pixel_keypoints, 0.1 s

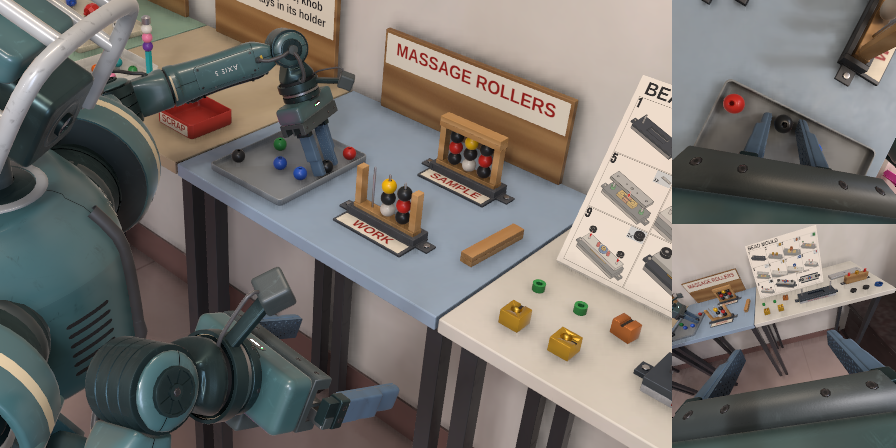R -2 118 817, 63 3 77, 69 42 -59, 110. L -20 -103 1617, 30 89 35, -47 45 -76, 33. Base. Camera 820, 4 -84 -55

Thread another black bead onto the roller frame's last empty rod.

R398720500 L466311500485412508490406492 B500500500
